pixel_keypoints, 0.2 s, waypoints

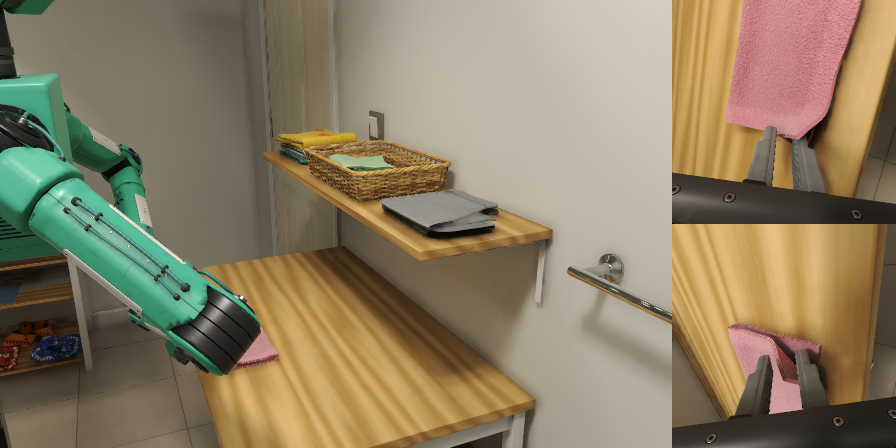R -240 284 1255, 56 58 59, -68 73 -7, 23. L -334 213 1484, 68 68 29, -69 72 -7, 16. Base. Camera 679, -2 -95 -30

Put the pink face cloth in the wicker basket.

R345651496390684497375705495 L331573497356632496370614497 B500500500
